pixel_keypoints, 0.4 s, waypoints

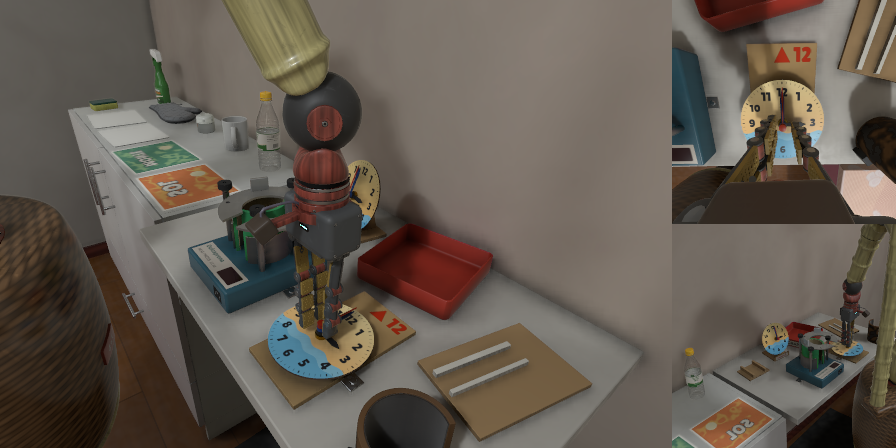R -19 127 564, -2 87 49, 63 39 -67, 23. Camera 452, 2 -87 -49

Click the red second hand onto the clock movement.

R485498475470596493502635460
